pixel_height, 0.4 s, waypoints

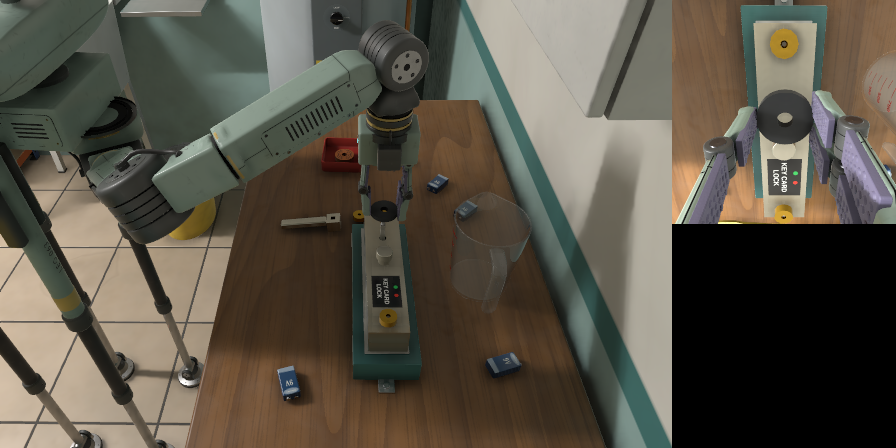R 68 531 616, 0 100 1, 100 0 -2, 41. Base. Camera 702, -1 68 73, 100 2 0

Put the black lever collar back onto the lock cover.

R383207162500500500491
